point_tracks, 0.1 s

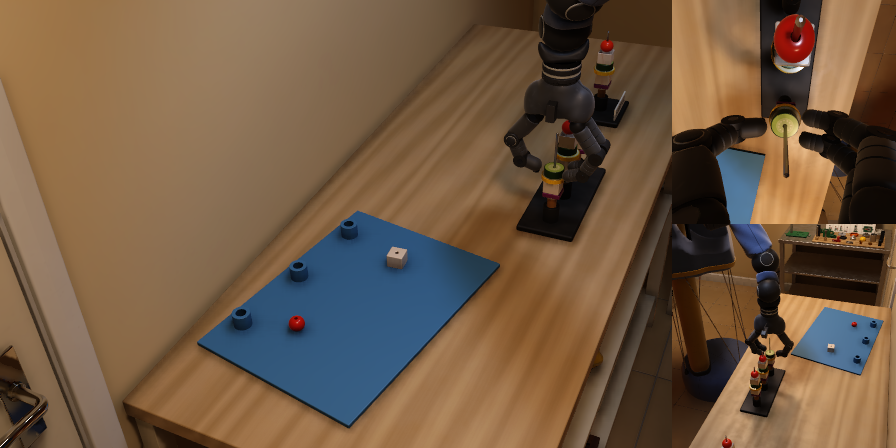R 370 -88 1424, 8 81 58, 88 22 -43, 40, tips 0 -32 159, 15 30 160, -15 30 160. Base. Camera 897, -8 -81 -58
0: (557.2, 108.7, 1.354)
1: (535.0, 168.1, 1.437)
2: (569.5, 174.8, 1.411)
3: (0.000, -0.032, 0.159)
4: (0.015, 0.030, 0.160)
5: (-0.015, 0.030, 0.160)
base: (0.000, 0.000, 0.000)

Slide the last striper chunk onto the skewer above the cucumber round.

0: (558.2, 97.6, 1.343)
1: (536.1, 158.2, 1.425)
2: (570.1, 164.6, 1.400)
3: (0.000, -0.031, 0.159)
4: (0.015, 0.029, 0.160)
